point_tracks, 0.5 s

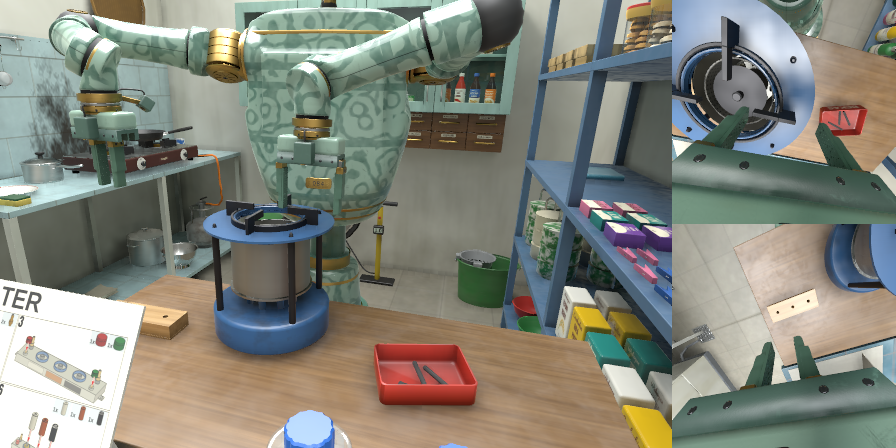R -413 -83 774, -2 95 31, 92 14 -36, 28. L -48 -36 763, -5 96 27, 96 12 -26, 94. Base. Camera 463, 2 -95 -30
0: (101.0, 110.8, 0.737)
1: (101.3, 176.9, 0.783)
2: (120.4, 179.5, 0.765)
10: (310.7, 135.9, 0.730)
11: (338.7, 206.7, 0.748)
12: (279.7, 199.8, 0.778)
base: (0.000, 0.000, 0.000)

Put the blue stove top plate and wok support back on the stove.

0: (101.2, 110.5, 0.737)
1: (101.5, 176.6, 0.783)
2: (120.6, 179.2, 0.765)
10: (346.9, 92.0, 0.712)
11: (374.8, 165.6, 0.729)
12: (312.9, 160.3, 0.759)
